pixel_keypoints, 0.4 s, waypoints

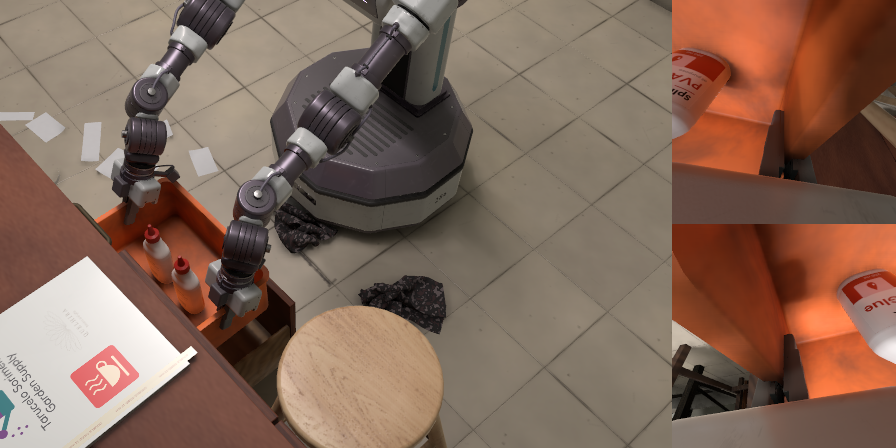R -454 -2 1604, -33 76 56, 68 60 -42, 4. L -226 203 1465, -28 75 61, 68 60 -42, 4. Camera 1636, 4 -60 -80

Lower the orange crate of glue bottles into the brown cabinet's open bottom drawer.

R309476549297533546301539548 L401626555392688553386679551
